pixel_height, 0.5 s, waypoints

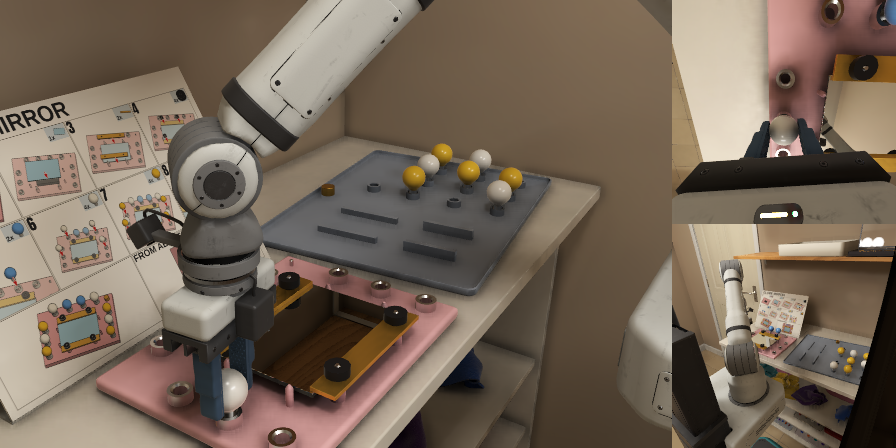R -102 419 544, -2 100 1, 44 0 90, 38. Base. Camera 475, 0 41 91, 100 0 0

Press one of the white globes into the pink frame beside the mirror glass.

R227389056502500499512 B500500500
